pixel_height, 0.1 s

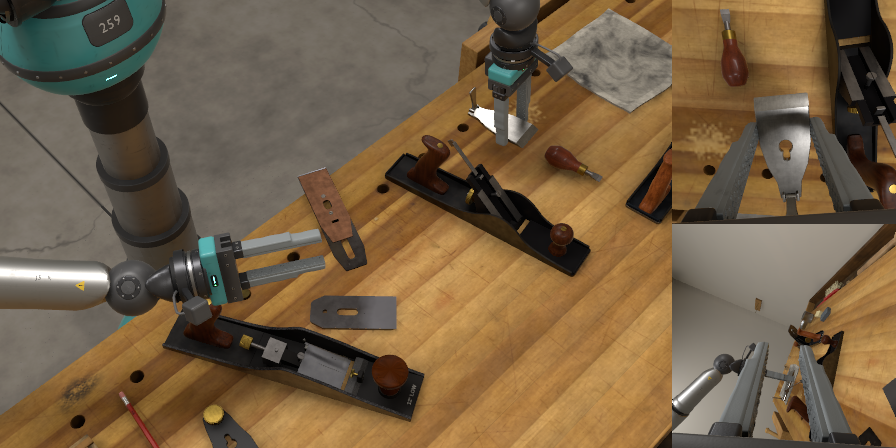R -61 851 609, 98 -1 22, 7 95 -31, 30. L 246 975 934, 11 99 -7, -63 1 -78, 51. Camera 1080, -3 79 61, 100 4 0

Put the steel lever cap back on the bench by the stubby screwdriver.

R312250229 L516144064501507500490
